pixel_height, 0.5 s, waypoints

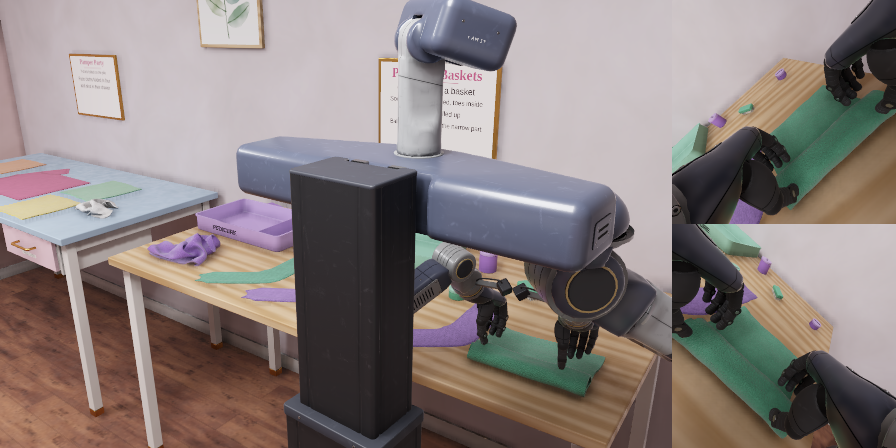R 456 677 1105, -2 100 3, 46 -2 89, 32, tips 15 23 124, 21 70 125, 4 70 125, -12 71 122, -28 73 109. L 328 677 1202, 4 100 -1, -73 2 -68, 31, tips 15 -24 124, 21 -70 126, 4 -70 125, -13 -71 121, -28 -72 109. Base. Camera 751, -1 32 95, 100 2 0

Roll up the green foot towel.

R562361065513499491501t500501500i500499500m500500500r500500500l500500500 L488339065513500490499t500500501i500501500m500500500r500500500l500500500 B500500500
